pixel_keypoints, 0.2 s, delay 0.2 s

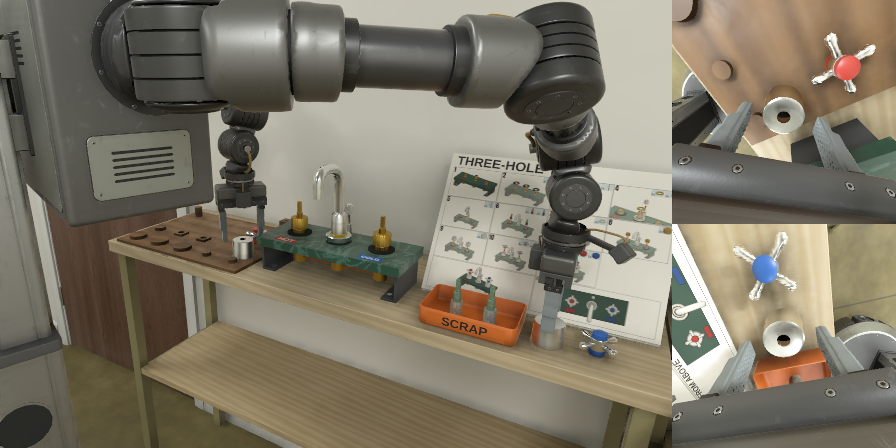R 358 150 800, -1 95 32, -50 27 -83, 72. L -220 24 1132, -1 95 32, 94 -10 33, 72. Base. Camera 434, 1 -95 -31

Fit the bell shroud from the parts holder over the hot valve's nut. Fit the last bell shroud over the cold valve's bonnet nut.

R722554510 L404456507 B500500500
